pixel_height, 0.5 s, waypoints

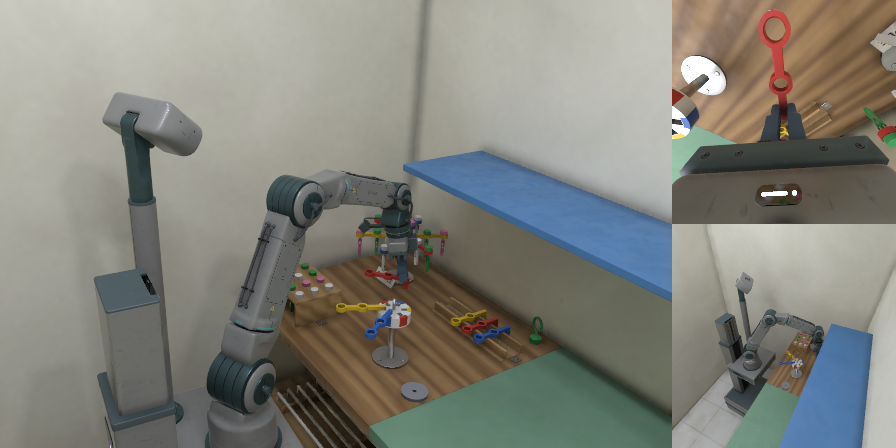R 200 793 1479, 18 98 -2, 18 -1 98, 9. Base. Camera 934, 1 40 92, 100 -3 0

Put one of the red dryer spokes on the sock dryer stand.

R390277191497576496491 B500500500
